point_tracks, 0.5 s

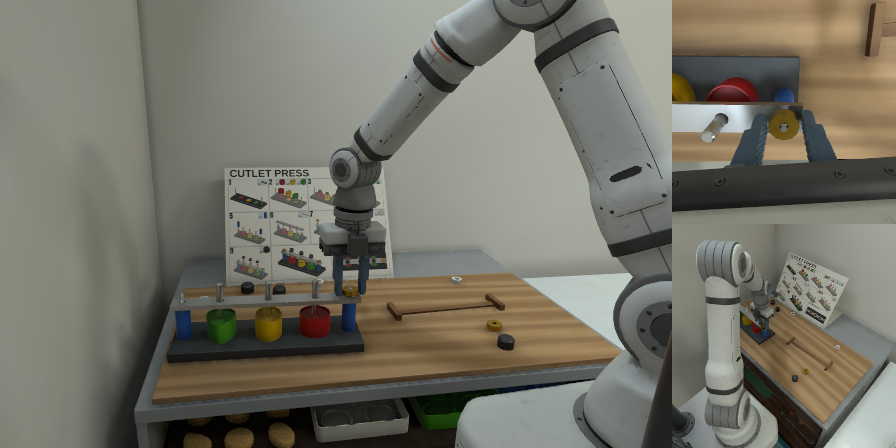R 26 117 846, -3 96 29, 97 -4 24, 34. Base. Camera 469, 3 -96 -29
0: (351.8, 224.4, 0.812)
1: (334.9, 287.6, 0.839)
2: (363.1, 285.5, 0.852)
base: (0.000, 0.000, 0.000)

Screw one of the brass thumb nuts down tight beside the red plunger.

0: (352.2, 224.1, 0.811)
1: (347.3, 292.5, 0.820)
2: (351.6, 280.6, 0.871)
